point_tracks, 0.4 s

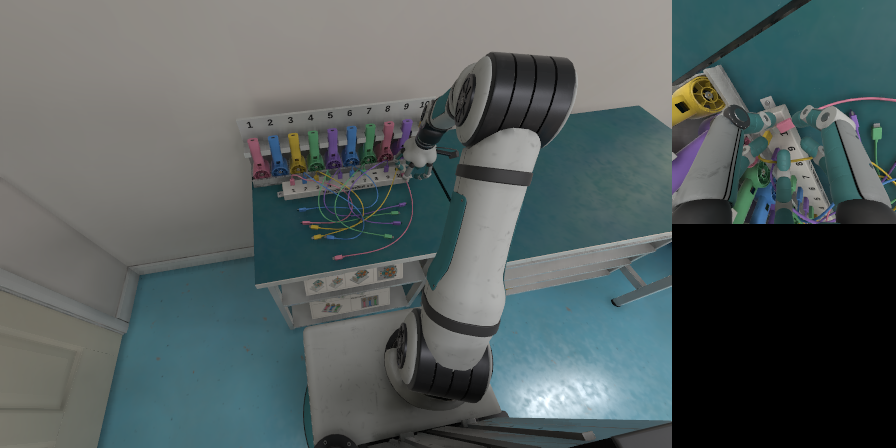R 251 -185 941, -3 34 94, -92 36 -16, 43, tips 0 -29 147, 28 -9 147, 17 24 147, -17 24 147, -28 -9 147. Base. Head -10 56. Camera 756, 0 -56 -83
0: (420.8, 146.8, 0.828)
1: (417.5, 165.0, 0.946)
2: (401.2, 171.2, 0.936)
3: (0.000, -0.029, 0.147)
4: (0.028, -0.009, 0.147)
5: (0.017, 0.024, 0.147)
6: (-0.017, 0.024, 0.147)
7: (-0.028, -0.009, 0.147)
base: (0.000, 0.000, 0.000)
head: (-0.172, 0.973)

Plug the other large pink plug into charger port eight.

0: (413.3, 154.9, 0.827)
1: (415.9, 165.6, 0.943)
2: (401.3, 174.0, 0.945)
3: (0.000, -0.025, 0.145)
4: (0.022, -0.007, 0.145)
5: (0.014, 0.020, 0.145)
6: (-0.014, 0.019, 0.145)
7: (-0.022, -0.007, 0.145)
